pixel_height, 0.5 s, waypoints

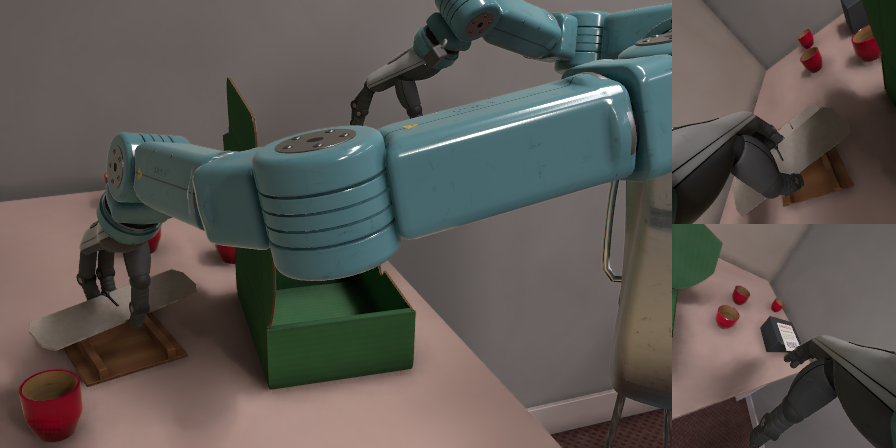R 78 364 1173, 0 100 0, -82 0 57, 96, tips 15 -12 123, 21 106 124, 4 106 125. L -242 463 838, 2 100 -1, 75 -2 -66, 33, tips 15 -22 124, 20 -71 125, 4 -67 124. Base. Camera 525, 0 39 92, 100 0 0

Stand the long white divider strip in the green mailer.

L120295080500500500485t501489498i500507499m500500500
